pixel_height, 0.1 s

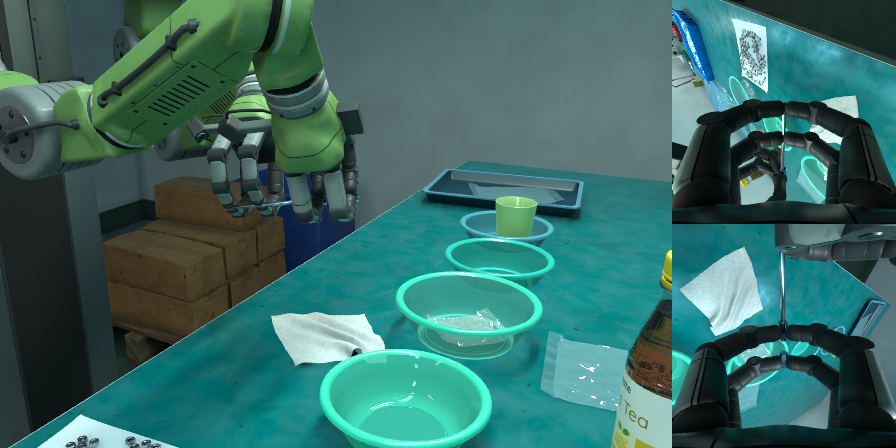R 0 195 666, 23 83 51, 7 -54 84, 2, tips 18 -9 130, 18 9 130, -18 9 130, -18 -10 130. L -105 208 679, -5 68 -73, 24 72 65, 0, tips 18 7 130, 18 -7 130, -18 -7 130, -18 7 130. Camera 354, 0 31 95, 100 0 0

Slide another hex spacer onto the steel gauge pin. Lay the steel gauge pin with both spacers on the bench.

R333201160500500500498t500509494i500485490m500485490r500515490 L244209146t500492495i500515490m500515490r500484489
